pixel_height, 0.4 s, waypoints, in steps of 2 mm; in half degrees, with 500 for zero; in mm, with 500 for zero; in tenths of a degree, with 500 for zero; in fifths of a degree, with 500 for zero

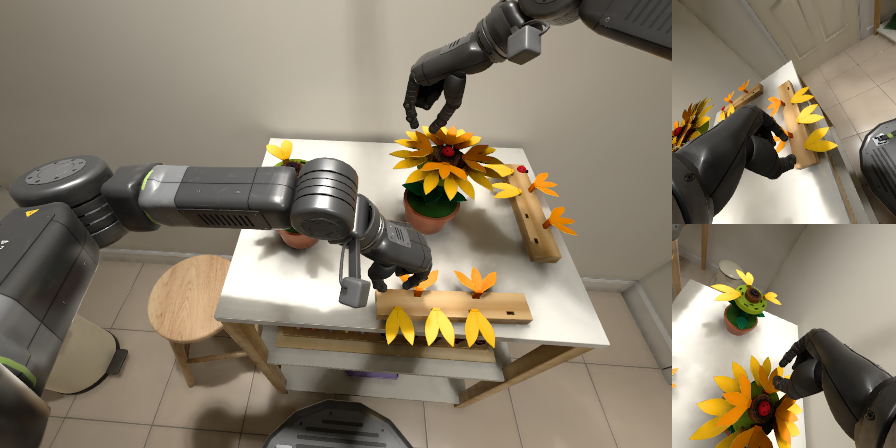R 144 310 446, 0 100 0, -91 -1 42, 7, tips 15 31 125, 15 62 126, 7 44 74, -10 40 66, -22 40 59. L 92 453 226, 0 100 -1, -99 0 -11, 13, tips 15 -27 124, 15 -66 125, 6 -44 74, -10 -40 66, -21 -39 60. Base. Head 5 49. Camera 1358, 0 79 61, 100 1 0

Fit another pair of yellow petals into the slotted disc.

R422123524500500500499t500500500i499500500m500500499r500500499l500500499 L400298432501516500501t500500500i500500500m500500500r500500500l500500500 B500500500
